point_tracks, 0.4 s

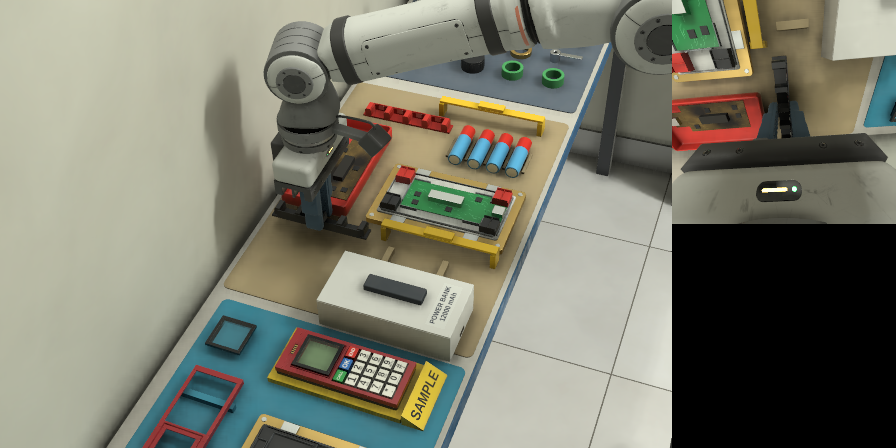R -21 -13 1249, 8 72 69, -40 66 -64, 16. Camera 896, -7 -71 -70
0: (308.7, 136.4, 1.166)
1: (323.6, 202.7, 1.260)
2: (311.9, 221.6, 1.237)

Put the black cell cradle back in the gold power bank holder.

0: (375.3, 111.3, 1.146)
1: (383.0, 184.7, 1.235)
2: (377.0, 195.2, 1.222)
